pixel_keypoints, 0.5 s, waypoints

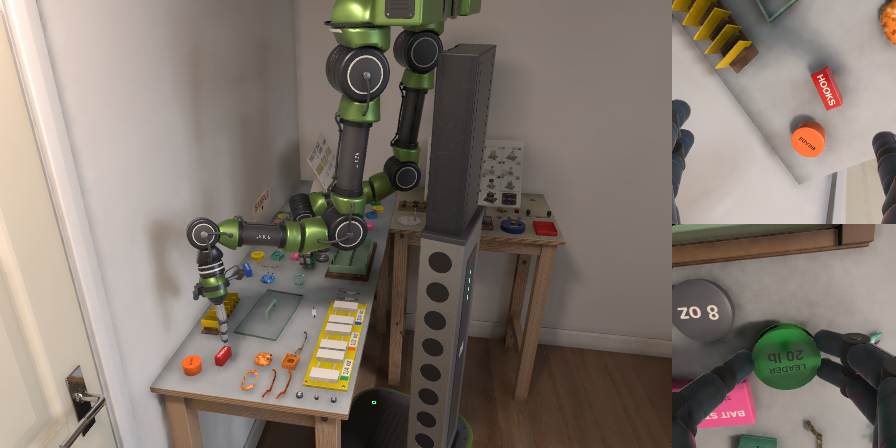R -95 123 1775, 1 91 42, -19 42 -89, 42, tips 0 -29 145, 12 29 147, -12 30 146. L -315 230 1287, -19 74 65, 55 63 -55, 126, tips 0 75 145, 12 -74 147, -12 -74 147. Base. Camera 893, -1 -91 -42

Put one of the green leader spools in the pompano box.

R487487489489530486486538493t500510498i500491498m500491498 L378587500 B500500500
